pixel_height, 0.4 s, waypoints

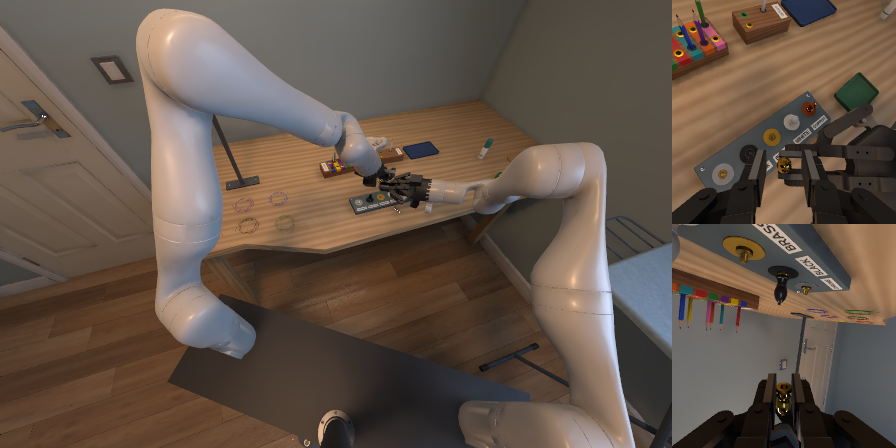R 180 591 601, -90 22 37, -35 13 -93, 13. L 148 551 602, 39 79 47, 91 -24 -35, 31. Camera 717, 0 81 59, 100 0 0

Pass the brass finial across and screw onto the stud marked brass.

R386185126500500500487 L379178157499501500500
